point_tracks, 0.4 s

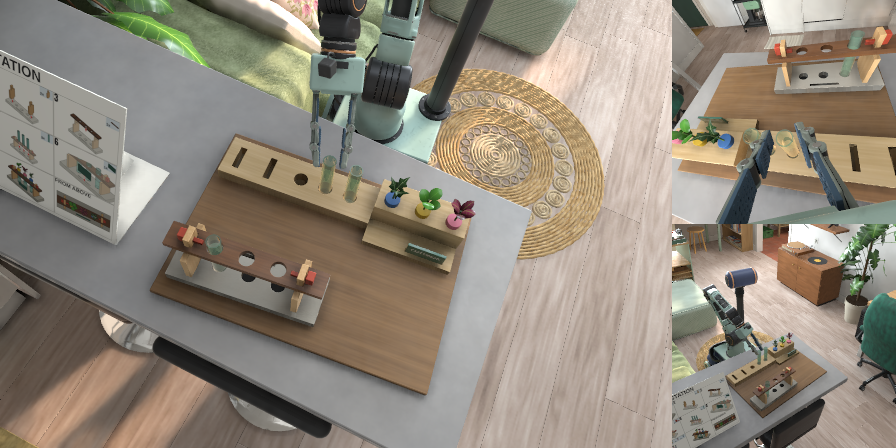R -11 -131 977, -8 93 36, -100 -5 -8, 38. Base. Camera 974, 10 -44 -89
0: (334.2, 90.4, 0.934)
1: (344.3, 155.4, 0.979)
2: (314.1, 153.5, 0.975)
base: (0.000, 0.000, 0.000)

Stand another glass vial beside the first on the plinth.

0: (334.5, 88.5, 0.929)
1: (340.5, 153.7, 0.974)
2: (318.5, 152.3, 0.971)
